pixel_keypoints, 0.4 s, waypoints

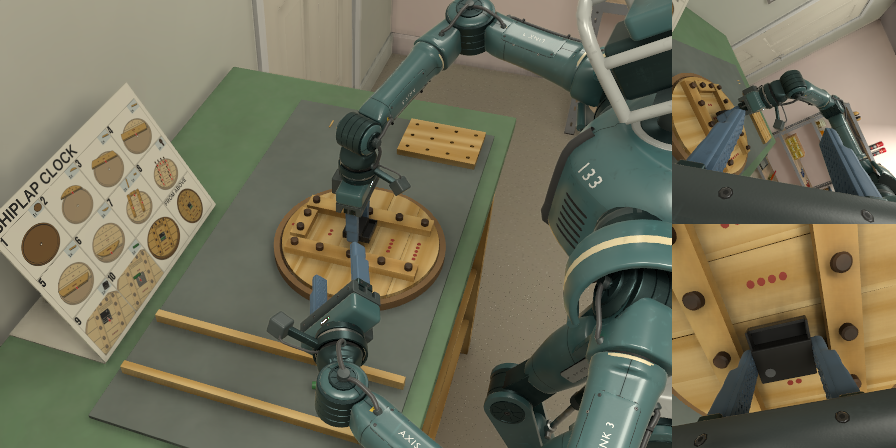R 40 2 1450, 1 73 68, -33 64 -69, 51. L 3 62 1090, -1 -68 73, 63 -57 -52, 73. Base. Camera 1054, -1 -73 -68

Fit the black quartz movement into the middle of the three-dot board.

R521439510526495508515529511 L503666500 B500500500
